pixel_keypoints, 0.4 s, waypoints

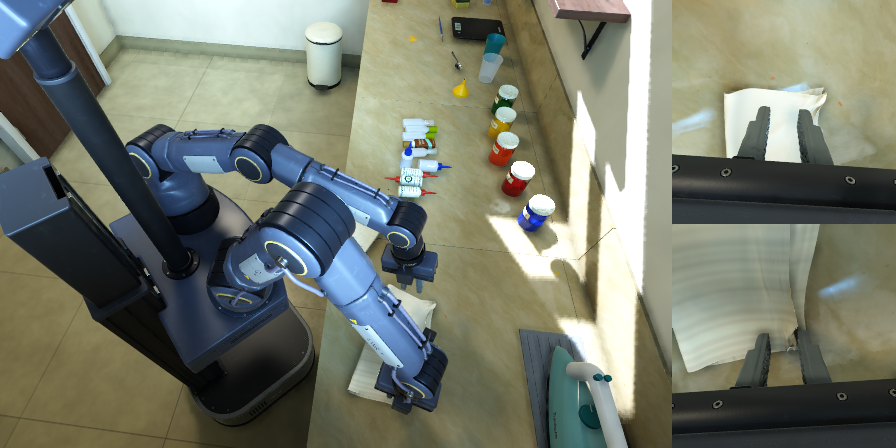R 131 355 783, -2 57 82, 93 32 -20, 26. L 176 142 879, 21 63 75, 90 17 -39, 26. Camera 1706, 2 -57 -82

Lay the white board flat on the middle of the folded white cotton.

R576727450553741457575756456 L571546500
